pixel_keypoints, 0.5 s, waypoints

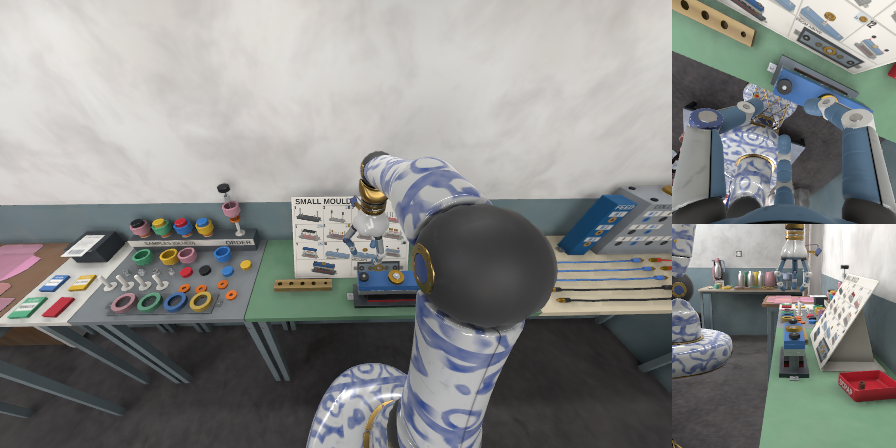R 88 78 634, 0 77 64, 100 5 -6, 53, tips 0 -35 146, 30 17 146, -30 18 147. Base. Camera 702, 0 -76 -65

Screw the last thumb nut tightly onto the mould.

done
